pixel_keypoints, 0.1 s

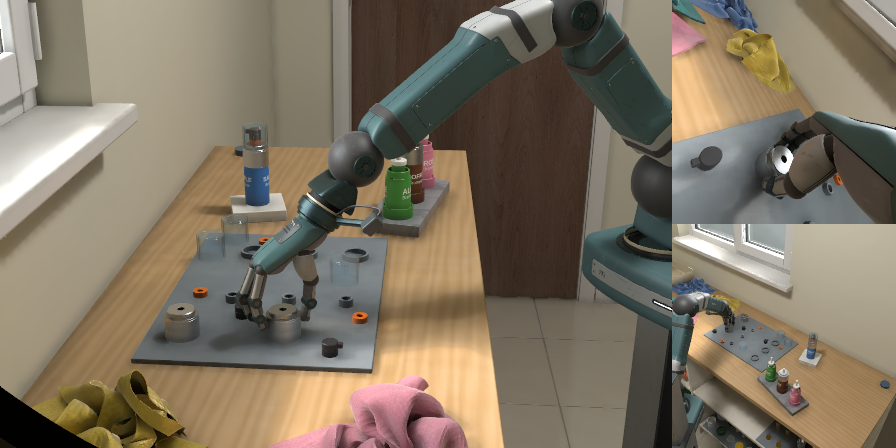R -73 126 1286, 1 93 36, -95 13 -30, 44, tips 15 17 125, 24 75 125, 6 75 125. Base. Camera 1411, -1 -94 -35

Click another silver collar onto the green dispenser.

R443514500462630498430638502t501520496i499491499m500492498 B500500500
